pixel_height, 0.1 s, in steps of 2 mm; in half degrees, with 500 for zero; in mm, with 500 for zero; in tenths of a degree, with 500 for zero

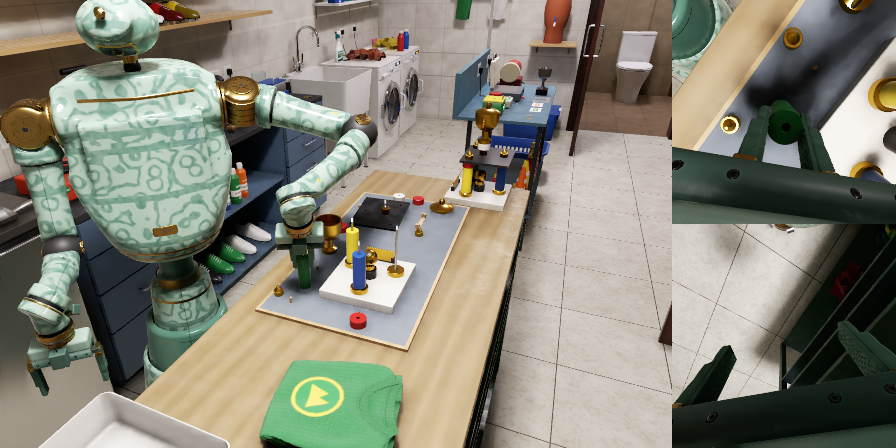R -595 774 770, 0 100 0, 95 0 32, 110. L -102 639 1018, 0 95 30, 100 0 2, 29. Base. Camera 1581, -1 46 89, 100 3 0

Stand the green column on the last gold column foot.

R074380403 L302260473500500500489
